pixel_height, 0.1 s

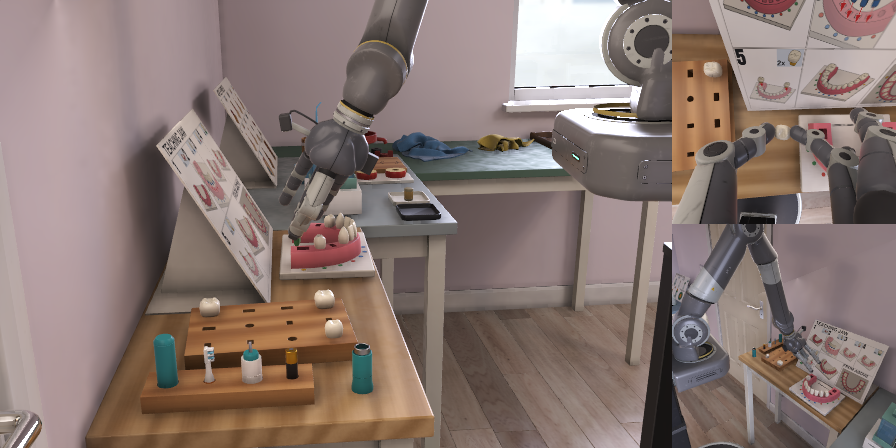R -65 314 1078, -47 88 5, 1 -5 100, 18, tips 0 -24 176, 30 95 176, 0 18 177, -30 95 176. Base. Camera 435, 0 28 96, 100 2 0

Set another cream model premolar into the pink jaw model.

R304217121499489500485t500505498m500493497r500501500 B500500500
